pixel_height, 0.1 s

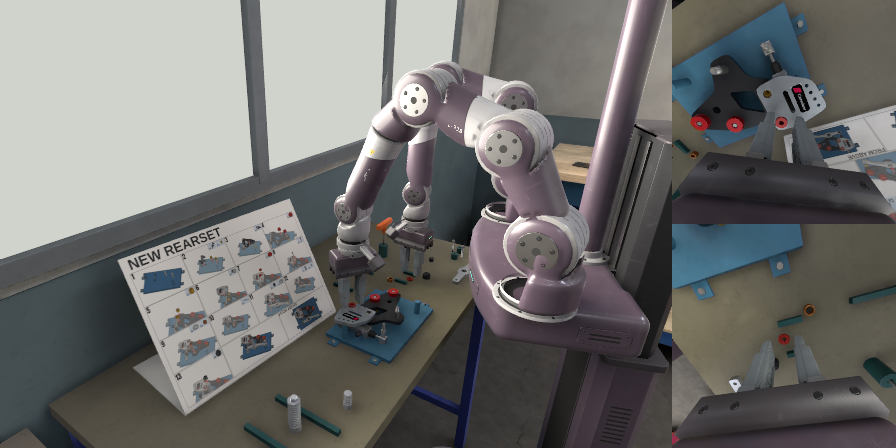R 210 583 1058, 0 100 0, -78 0 63, 30. L 38 543 841, 0 100 0, -94 0 -35, 27. Base. Camera 623, 0 39 92, 100 0 0

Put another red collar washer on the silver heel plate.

R410273022500500500500 L344303091500497500500
